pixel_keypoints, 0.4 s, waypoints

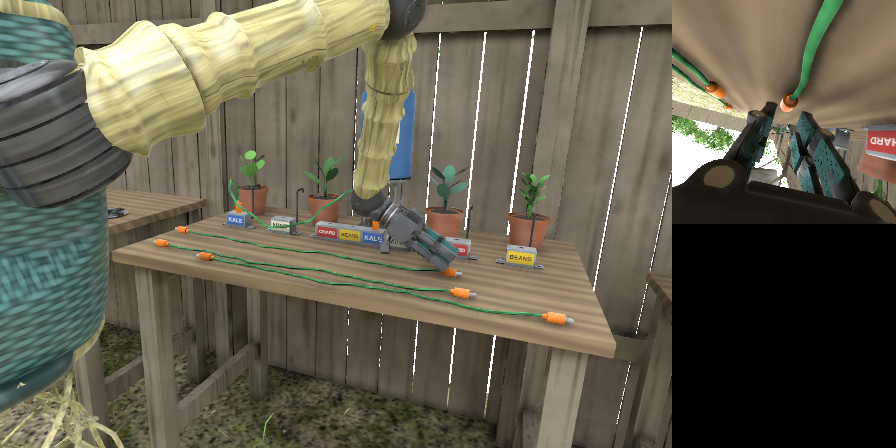R 257 76 1044, 78 59 -20, 39 -23 89, 30. Camera 377, 3 -97 -25

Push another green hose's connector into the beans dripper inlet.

R565512503605561503609552503
